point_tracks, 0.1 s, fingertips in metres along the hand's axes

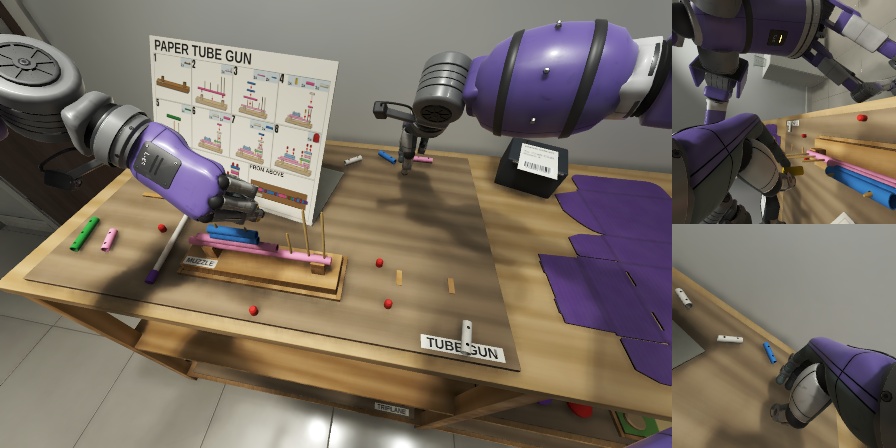R 152 -133 576, 0 66 75, 20 -73 65, 27, tips 14 26 124, 24 68 126, 6 68 125, -10 40 66. L -116 -22 361, 51 15 85, -67 -55 50, 2, tips 15 -34 125, 16 -57 126, 7 -44 67, -10 -42 60. Base. Head -15 49. Camera 428, 0 -66 -75
0: (417.3, 107.8, 0.486)
1: (404.2, 168.6, 0.560)
2: (404.8, 156.0, 0.591)
3 thumb: (0.014, 0.026, 0.124)
4 index: (0.024, 0.068, 0.126)
5 middle: (0.006, 0.068, 0.125)
6 ring: (-0.010, 0.040, 0.066)
10: (155.9, 181.9, 0.259)
11: (246.7, 202.8, 0.367)
12: (254.8, 211.0, 0.356)
13 thumb: (0.015, -0.034, 0.125)
14 index: (0.016, -0.057, 0.126)
15 middle: (0.007, -0.044, 0.067)
16 ring: (-0.010, -0.042, 0.060)
base: (0.000, 0.000, 0.000)
head: (-0.263, 0.855)

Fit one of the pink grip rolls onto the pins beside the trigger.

0: (429.7, 103.8, 0.524)
1: (415.9, 161.0, 0.599)
2: (415.7, 149.3, 0.630)
3 thumb: (0.015, 0.025, 0.124)
6 ring: (-0.010, 0.041, 0.066)
10: (187.3, 193.1, 0.266)
11: (269.7, 211.5, 0.371)
12: (277.1, 219.5, 0.361)
13 thumb: (0.016, -0.039, 0.123)
14 index: (0.017, -0.053, 0.125)
16 ring: (-0.010, -0.042, 0.059)
head: (-0.262, 0.854)
